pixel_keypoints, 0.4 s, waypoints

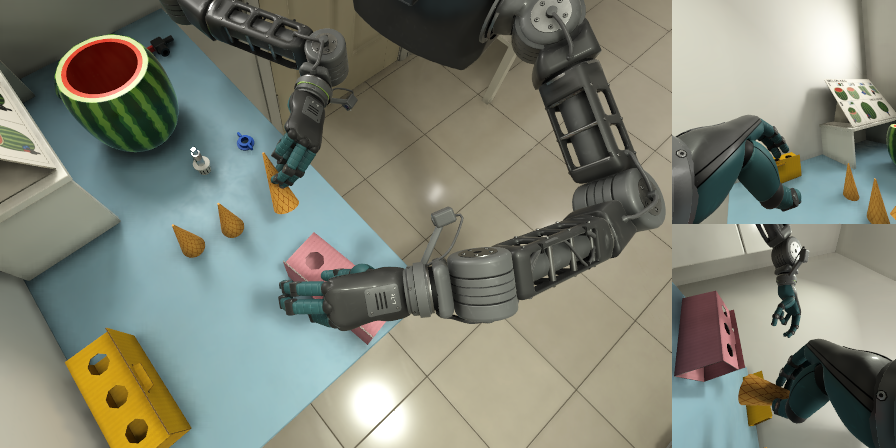R -96 -84 663, -59 74 32, 22 53 -82, 17, tips 15 31 124, 23 63 125, 7 64 125, -10 42 56. L -36 82 529, -65 3 76, 74 -22 64, 54, tips 15 -12 124, 24 -81 125, 7 -81 125, -10 -40 66. Base. Camera 745, 1 -40 -92

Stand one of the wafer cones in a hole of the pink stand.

R477342454442439441441444453t501506498i500497499m499496499r500501500 L536601500492576497452600503t500500500i500501500m500500500r500500500
